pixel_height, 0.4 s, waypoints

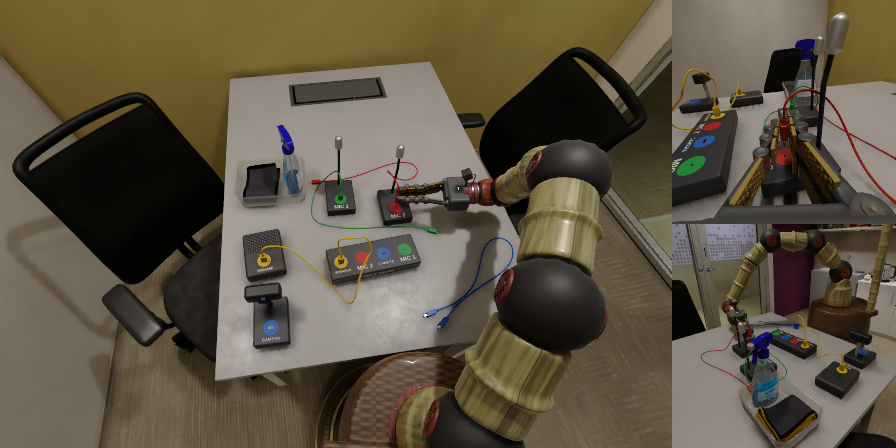R 198 759 565, -99 13 5, 5 1 100, 12. Base. Head 3 58. Camera 855, 0 85 52, 100 0 0

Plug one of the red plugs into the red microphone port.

R403198079500500500488 B500500500 E499500
